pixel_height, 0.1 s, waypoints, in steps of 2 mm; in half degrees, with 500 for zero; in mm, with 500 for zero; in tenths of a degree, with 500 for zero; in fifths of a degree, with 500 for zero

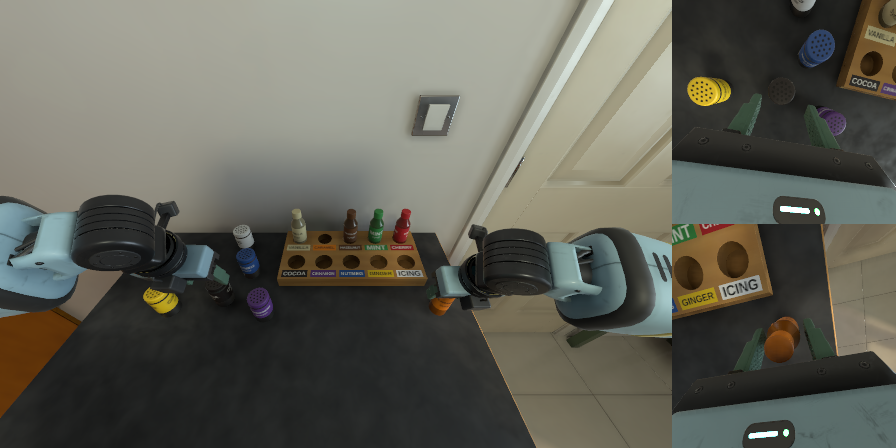R 237 435 259, -1 94 34, 100 1 0, 52. L -262 385 262, 0 94 34, 100 0 0, 61. Base. Head 0 42. Camera 1352, 0 67 74, 100 0 0

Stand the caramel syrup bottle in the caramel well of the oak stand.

R445292458500500499490 L205277484500500501500 B501500500 E504499
